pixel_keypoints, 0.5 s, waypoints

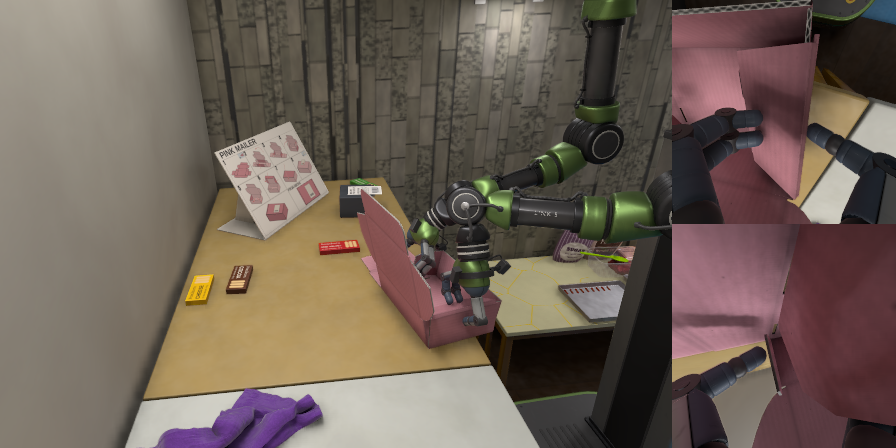R 168 123 1138, -49 85 -18, 54 13 -83, 34, tips 0 -26 129, 12 25 130, -12 25 130. L 258 187 951, -5 80 60, 24 59 -77, 41, tips 0 31 129, 12 -28 127, -12 -27 127. Base. Camera 643, -4 -90 -43

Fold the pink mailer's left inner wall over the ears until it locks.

R584513499t500500499i500499500m500499500 L634569500627647503616618498t500500500i500500499m500500500 B500500500
